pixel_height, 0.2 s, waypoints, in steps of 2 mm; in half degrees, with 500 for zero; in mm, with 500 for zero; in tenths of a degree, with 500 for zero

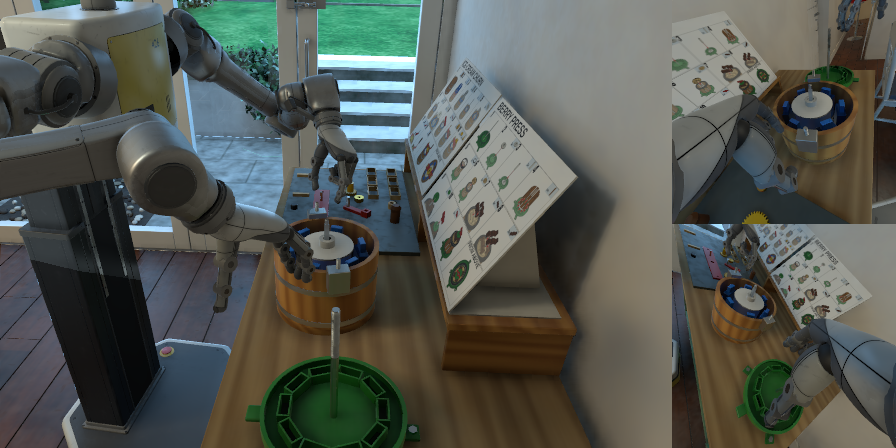R -100 406 542, 0 100 0, 78 0 63, 104, tips 9 -10 133, 25 112 135, 6 113 135, -11 113 131. L -15 476 978, -24 94 -25, -68 2 73, 40, tips 13 -13 129, 16 -92 134, 7 -47 80, -11 -43 71. Base. Camera 1463, 1 50 87, 100 -2 0

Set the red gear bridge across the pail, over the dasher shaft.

R257282528500500500500t500500500i500500500m500500500r500500500 L323187481499474503494t501497496i500506493m500500500r500500500 B500500500
